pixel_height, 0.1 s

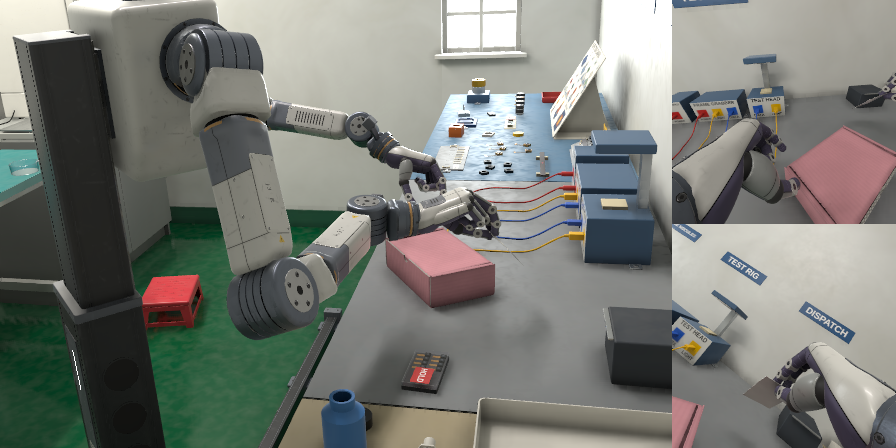R 239 491 1228, 76 64 7, 64 -76 6, 0, tips 15 42 124, 24 52 125, 6 53 125, -10 41 57, -22 42 51. L 165 528 1518, 14 81 -57, -99 16 -1, 28, tips 15 -17 125, 15 -77 126, 6 -43 74, -10 -40 66, -22 -39 60. Base. Camera 657, -2 35 94, 100 6 0

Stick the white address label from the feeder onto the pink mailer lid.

R466221165500492500500t502514495i498491496m500492496r500502499l500500499 L427199129t500500500i500500500m500500500r500500500l500500500 B500500500
